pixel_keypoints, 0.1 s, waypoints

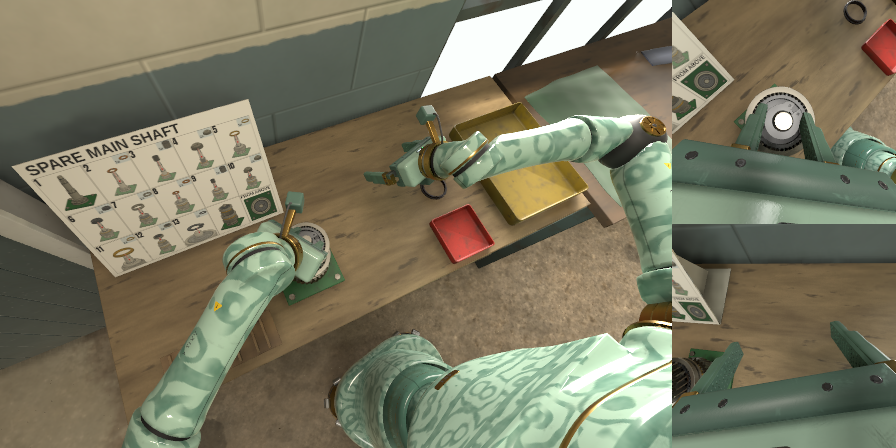R 116 -137 689, -49 -16 86, 74 -60 31, 110. L -56 31 605, 20 -12 97, 85 51 -11, 41. Base. Camera 783, 10 -36 -93

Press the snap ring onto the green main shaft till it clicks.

R592405499531430499572382499 L447543509481533509459513507 B500499500
